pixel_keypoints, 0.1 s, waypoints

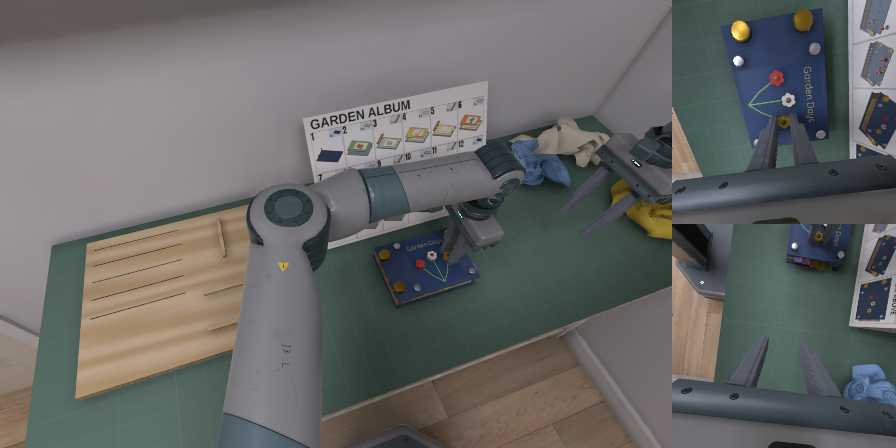R 491 -11 727, -26 62 74, -32 -78 54, 50. L 247 64 776, -1 57 82, -31 -78 54, 19. Base. Camera 1522, 1 -57 -82

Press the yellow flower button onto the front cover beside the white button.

R789427500751510500728471500 L629495500607530503617557497 B500500500
